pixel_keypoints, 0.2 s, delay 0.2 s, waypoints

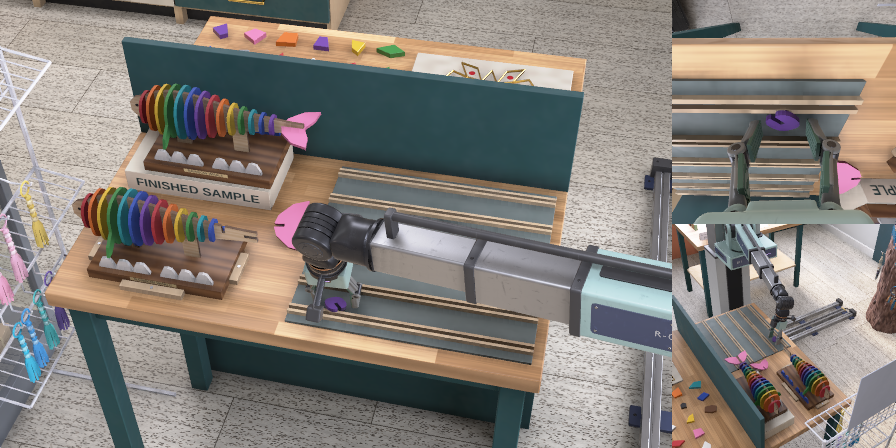R 0 128 1816, 12 51 85, -97 -11 20, 56. Base. Camera 1384, -4 -71 -70

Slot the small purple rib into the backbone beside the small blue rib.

R491558500513609501485604498 B500500500
